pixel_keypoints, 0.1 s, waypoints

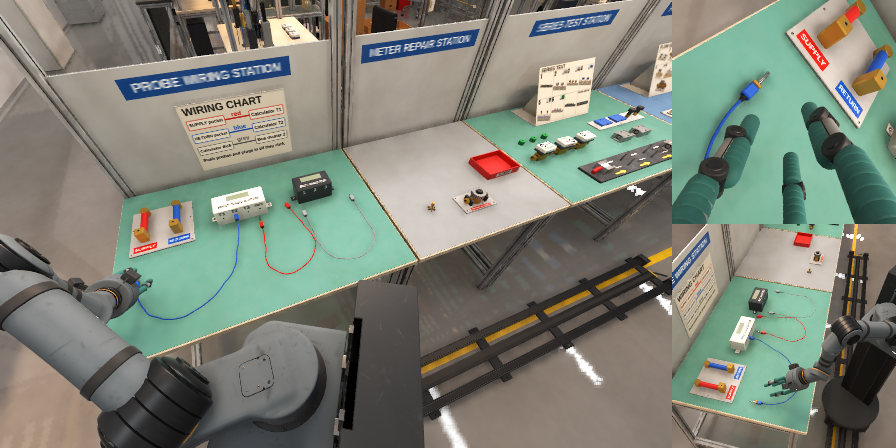R -614 175 855, -31 -4 95, -31 -94 -14, 48. Base. Camera 861, 0 -64 -76

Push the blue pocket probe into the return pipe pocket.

R276617515298616512289586514 B500500499
